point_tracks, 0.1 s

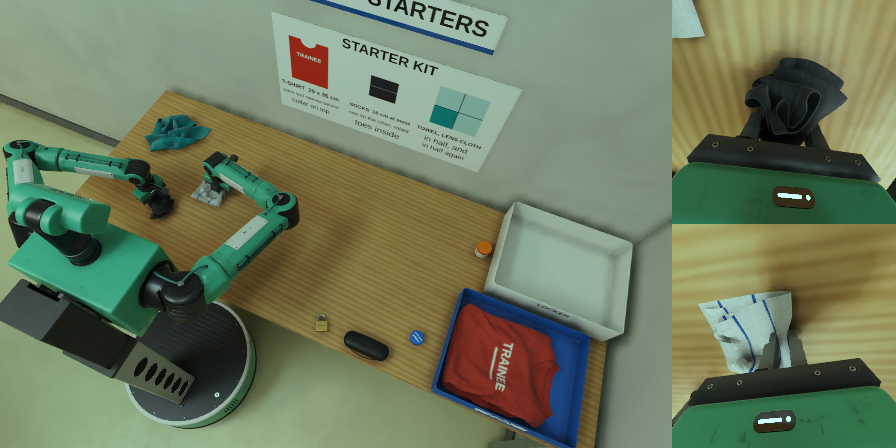R -460 -127 1732, -12 44 89, 91 41 -7, 15. L -711 -87 1702, -2 48 88, -60 70 -39, 51. Base. Camera 2303, 3 -48 -88
0: (218.2, 175.9, 1.625)
1: (217.9, 190.0, 1.733)
2: (225.6, 193.5, 1.731)
10: (146.1, 184.5, 1.597)
11: (150.3, 207.3, 1.688)
12: (163.9, 195.2, 1.716)
base: (0.000, 0.000, 0.000)

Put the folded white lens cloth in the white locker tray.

0: (218.3, 176.1, 1.626)
1: (217.6, 190.0, 1.734)
2: (225.2, 193.5, 1.732)
10: (146.2, 184.7, 1.599)
11: (150.6, 207.3, 1.690)
12: (163.5, 195.8, 1.717)
base: (0.000, 0.000, -0.001)
